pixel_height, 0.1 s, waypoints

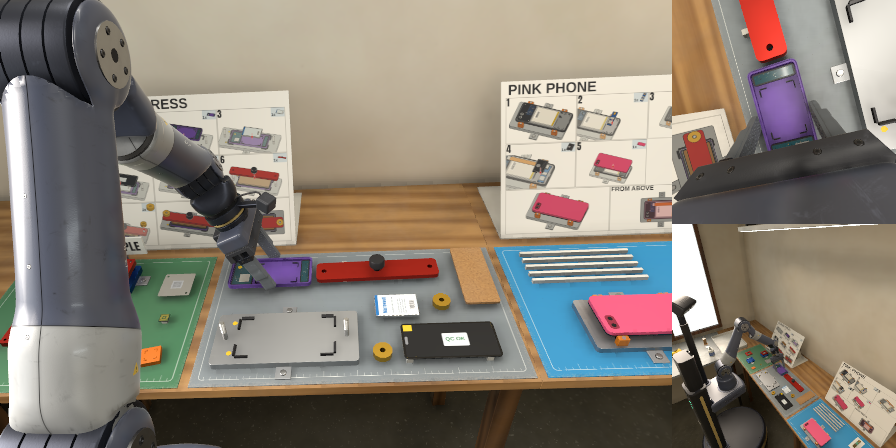R -145 572 642, 41 91 -1, 0 -1 -100, 71. Base. Camera 596, -3 60 80, 100 4 0

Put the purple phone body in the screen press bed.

R269266024500501500493 B501500500
